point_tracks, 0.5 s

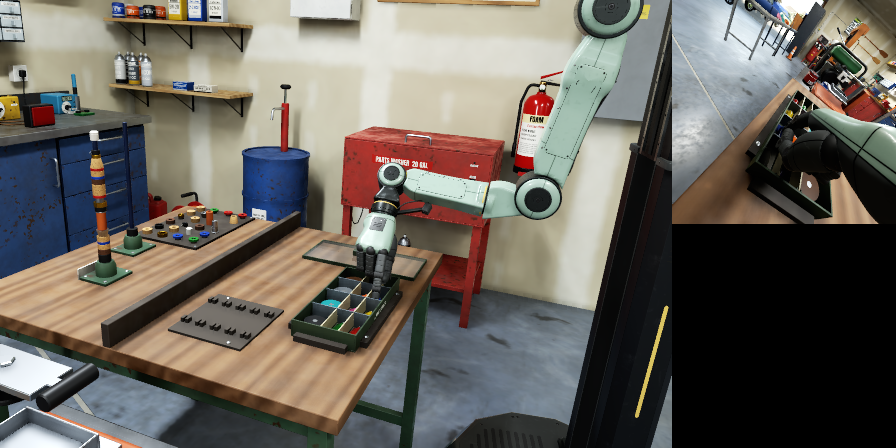R 100 142 1294, -7 96 27, -35 23 -91, 0, tips 42 93 113, 37 132 145, 7 48 77, -14 45 71. Base. Camera 562, 5 -95 -32
0: (381.3, 234.4, 1.261)
1: (377.8, 280.9, 1.303)
2: (375.5, 283.7, 1.285)
3: (0.042, 0.093, 0.113)
4: (0.037, 0.132, 0.145)
5: (0.007, 0.048, 0.077)
6: (-0.014, 0.045, 0.071)
base: (0.000, 0.000, 0.000)

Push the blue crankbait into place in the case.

0: (382.2, 236.1, 1.259)
1: (378.6, 282.7, 1.300)
2: (376.1, 285.4, 1.282)
